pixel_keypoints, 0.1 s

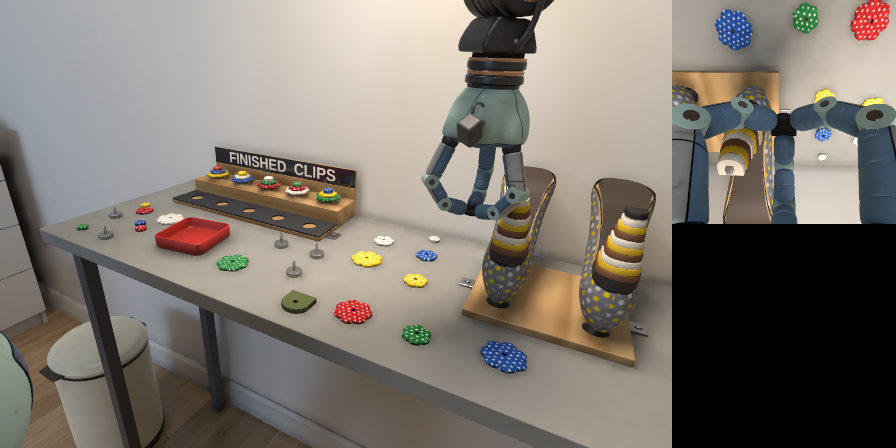R 166 -13 500, -3 92 40, -51 -35 78, 14, tips 0 -15 132, 13 7 132, -13 8 132. Base. Camera 1136, 2 -92 -40

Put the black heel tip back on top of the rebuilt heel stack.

R680283477666443490653437468t500516487i477487479m523487478 B500500500
